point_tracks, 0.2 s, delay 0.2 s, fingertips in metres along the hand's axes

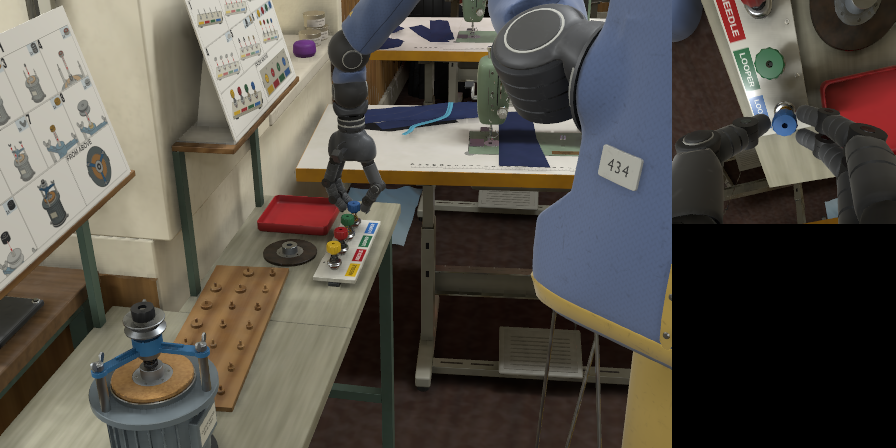R 42 -49 2045, 5 89 44, -87 -18 46, 29, tips 0 -27 176, 15 23 177, -15 25 178. Base. Camera 936, -4 -90 -44
0: (351.5, 151.8, 1.991)
1: (363.1, 203.1, 2.033)
2: (344.1, 199.3, 2.056)
3 thumb: (0.000, -0.027, 0.176)
4 index: (0.015, 0.023, 0.177)
5 middle: (-0.015, 0.025, 0.178)
base: (0.000, 0.000, 0.000)

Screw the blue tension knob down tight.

0: (351.2, 151.3, 1.992)
1: (364.1, 198.7, 2.053)
2: (342.0, 202.7, 2.039)
3 thumb: (0.000, -0.029, 0.177)
4 index: (0.015, 0.027, 0.178)
5 middle: (-0.015, 0.026, 0.178)
